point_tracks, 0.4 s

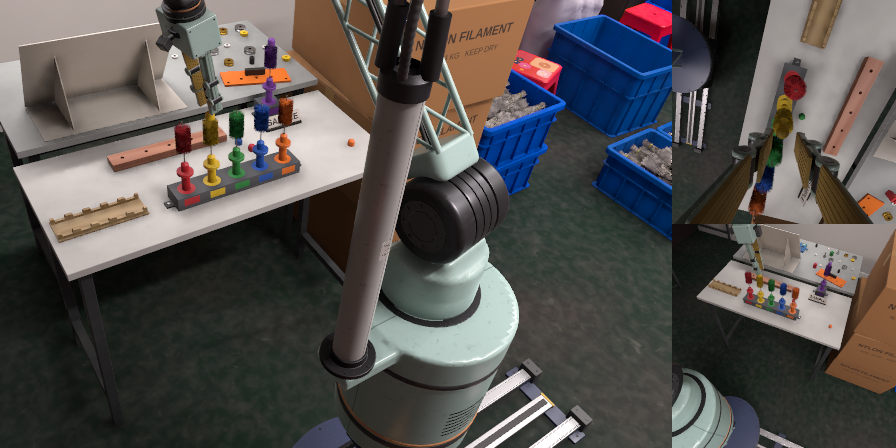R -310 -302 1499, 4 63 78, -69 -54 48, 36. Base. Camera 1858, 11 -74 -67
0: (196.4, 57.3, 1.405)
1: (214.1, 103.8, 1.485)
2: (200.5, 93.5, 1.512)
base: (0.000, 0.000, 0.000)

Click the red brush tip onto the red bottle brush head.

0: (211.1, 41.5, 1.473)
1: (224.2, 89.0, 1.545)
2: (214.4, 78.5, 1.577)
